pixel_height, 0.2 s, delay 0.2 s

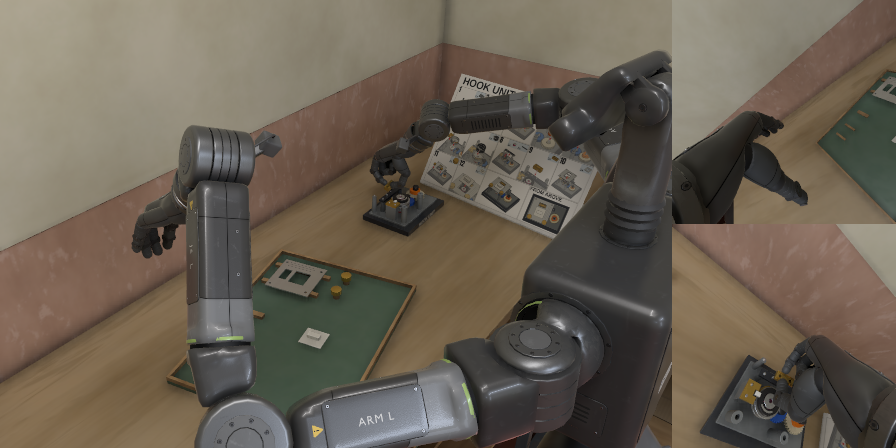R 119 767 1326, 0 100 0, -79 1 61, 3, tips 18 33 107, 18 57 108, 6 45 63, -10 43 56, -22 41 51. L -208 520 706, 0 100 0, 78 0 -63, 96, tips 15 12 123, 21 -106 124, 4 -106 125, -13 -107 122, -28 -104 102. Base. Camera 845, -1 55 84, 100 1 0

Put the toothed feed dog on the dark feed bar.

R388189069501500500497t501506497i501496498r500500501l500500500 L189258325 B500500500
